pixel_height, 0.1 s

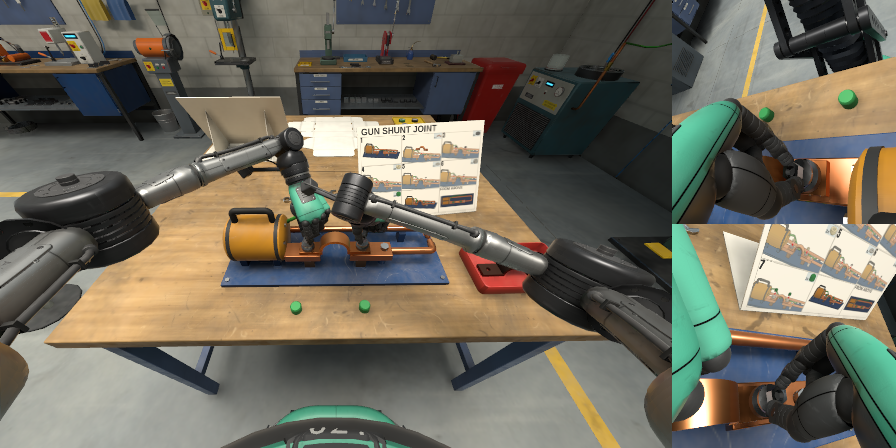R 67 415 377, 0 100 0, 52 0 85, 4, tips 15 34 124, 15 61 126, 7 45 62, -11 42 56, -22 41 51. L -71 415 375, -1 100 0, -50 0 87, 4, tips 16 -33 124, 16 -60 126, 7 -45 63, -10 -43 56, -22 -42 51. Base. Head 0 42. Camera 522, 0 70 71, 100 0 0

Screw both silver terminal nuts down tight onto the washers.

R362236107500499500496t501500500i500499500m500500500r500500500l501499500 L307236107500499500496t501500500i500501500r500500500l501500500 B500500500
